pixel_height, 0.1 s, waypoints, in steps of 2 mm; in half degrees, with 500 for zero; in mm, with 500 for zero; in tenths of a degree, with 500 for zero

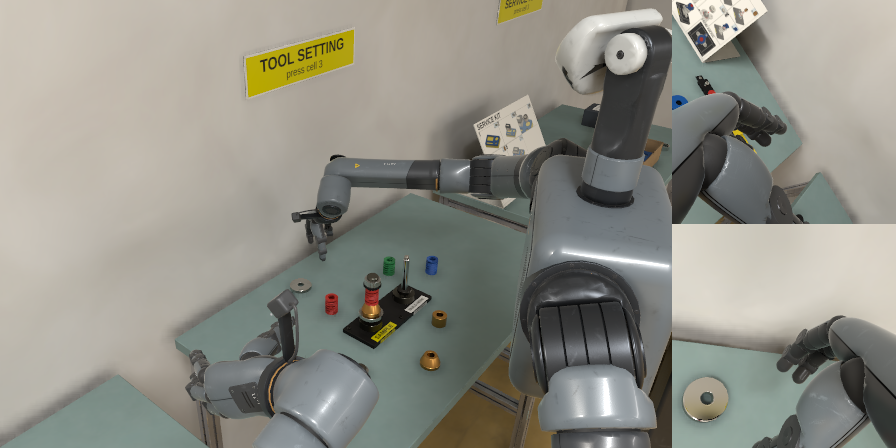R -37 823 1313, 3 100 1, -26 0 96, 66, tips 17 5 123, 27 88 124, 6 88 125, -13 40 66. L -108 498 566, -3 30 95, 89 -42 16, 96, tips 17 13 122, 29 -106 123, 6 -107 125, -18 -107 121. Base. Camera 1807, 0 50 87, 100 -1 0

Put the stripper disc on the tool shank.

R306266458499509502499t500500500i500500500m500500500r500500500 L242345654500500500500 B501500500
